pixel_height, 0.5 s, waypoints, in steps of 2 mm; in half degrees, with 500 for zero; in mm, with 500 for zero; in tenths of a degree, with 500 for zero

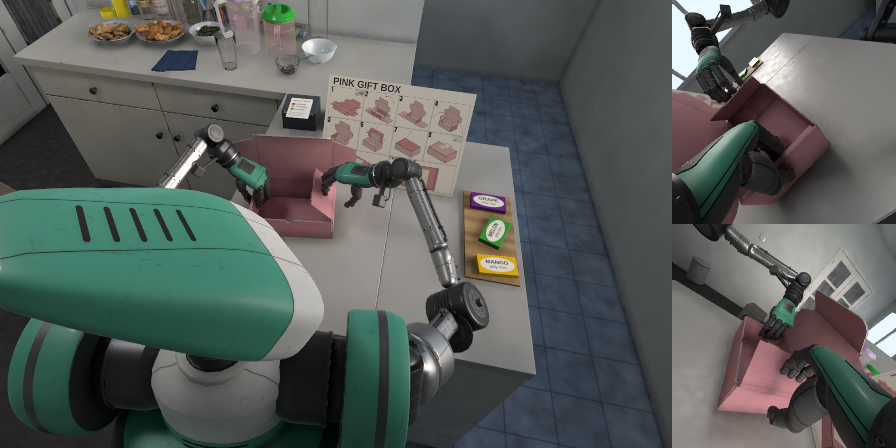R 20 765 738, -30 94 14, -86 -34 39, 51, tips 15 14 124, 20 79 125, 4 81 125, -13 82 121, -28 83 109. L -208 819 764, -1 100 1, -96 -1 28, 4, tips 15 -35 124, 21 -55 126, 4 -53 125, -12 -48 120, -27 -55 109. Base. Camera 1672, 2 76 64, 100 -2 0

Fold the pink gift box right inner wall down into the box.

R328201442498488495503t500499500i501503500m500499500r500500500 L255202425500500500496t494469486i498521490m500503499r501506497l500500500 B500500500
